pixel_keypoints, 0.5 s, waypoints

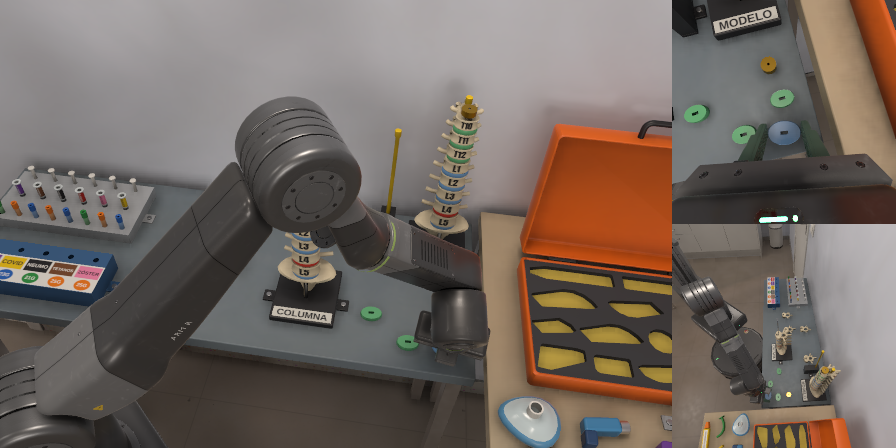R 193 209 1009, 10 33 94, 95 23 -18, 47. Base. Camera 903, 3 -69 -72

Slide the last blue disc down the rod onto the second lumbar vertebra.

R570531394547557406585569408 B500500500
